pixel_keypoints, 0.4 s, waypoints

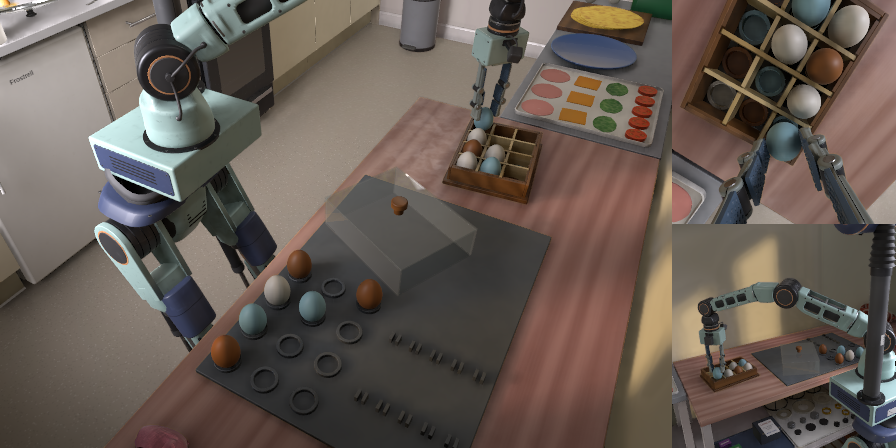R 344 -265 1222, 0 74 67, -93 25 -27, 38. Base. Camera 720, 0 -74 -67

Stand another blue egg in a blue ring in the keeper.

R656269515655338513636344515 B500500500
